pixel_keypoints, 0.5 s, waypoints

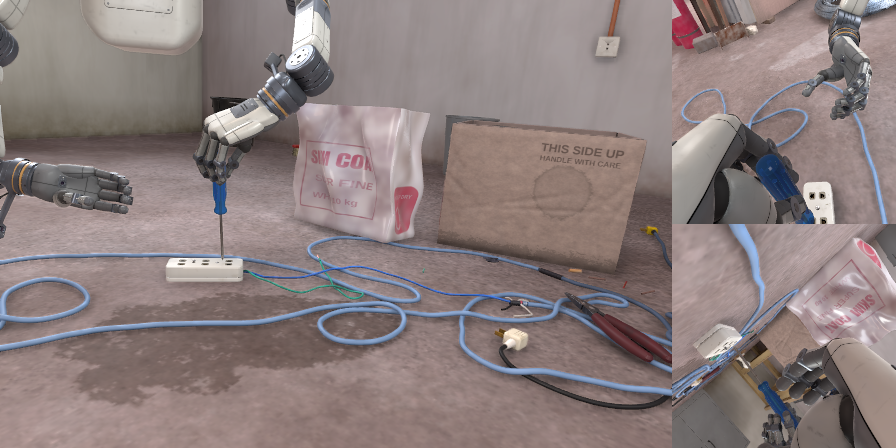R -393 -35 808, 83 18 -53, 52 9 85, 50, tips 15 14 124, 21 79 125, 4 79 125, -12 80 122, -27 82 109. L -195 -89 792, -31 81 50, 85 -1 53, 11, tips 17 -34 124, 21 -59 126, 2 -60 124, -13 -52 122, -28 -55 109. Camera 329, 7 -96 -26

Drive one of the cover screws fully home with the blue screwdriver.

R233453500252464503288472497t500500500i500500500m500500500r500500500 L406314535385414503378416500t499471487i499518493m503515492r500500500l500499500
